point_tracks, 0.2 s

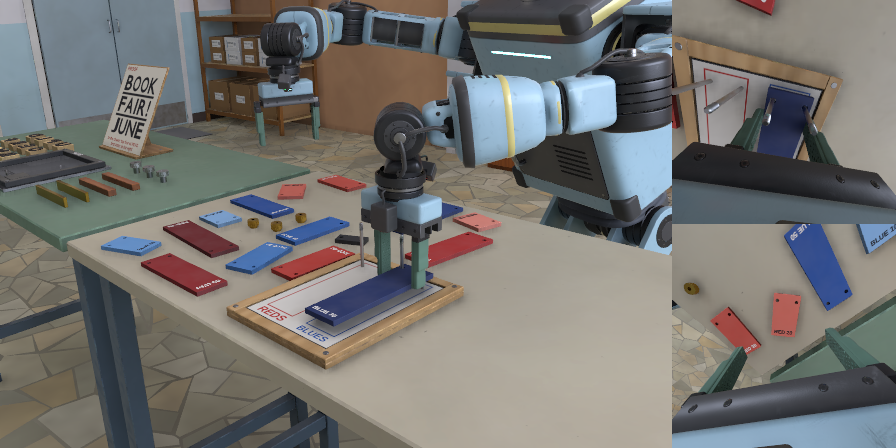R -103 -193 1470, 5 94 35, -95 15 -26, 110. L 94 71 962, 4 94 34, 69 22 -69, 55. Base. Camera 434, -5 -94 -33
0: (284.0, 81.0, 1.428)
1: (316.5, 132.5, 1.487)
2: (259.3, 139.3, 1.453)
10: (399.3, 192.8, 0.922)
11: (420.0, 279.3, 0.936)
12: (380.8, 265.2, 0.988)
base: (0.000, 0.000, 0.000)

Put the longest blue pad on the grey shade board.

0: (284.0, 80.9, 1.429)
1: (316.5, 132.3, 1.487)
2: (259.4, 139.2, 1.453)
10: (399.3, 201.0, 0.926)
11: (415.6, 285.5, 0.946)
12: (384.3, 273.9, 0.987)
